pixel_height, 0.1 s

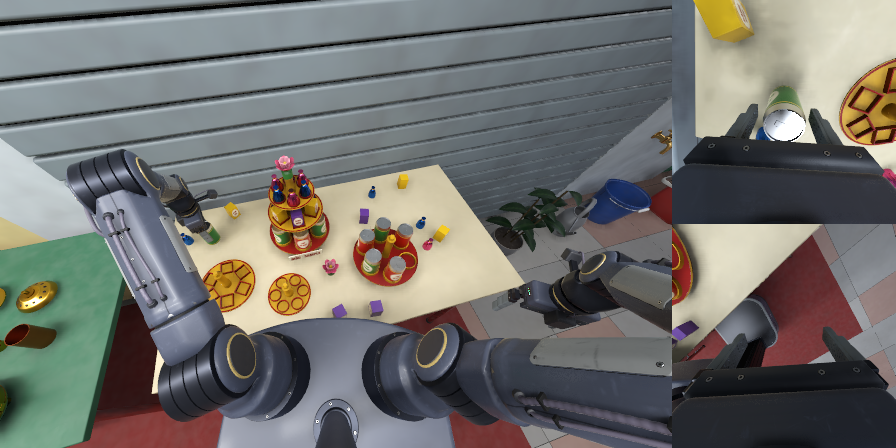R 439 575 133, 0 100 0, 95 0 -33, 110. L -471 729 460, 0 100 0, 50 0 -87, 74. Base. Head 0 56. Camera 795, 0 83 56, 100 0 0

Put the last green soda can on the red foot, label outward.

R524313220500500500500 L205229066500500500474 B500500500 E500500
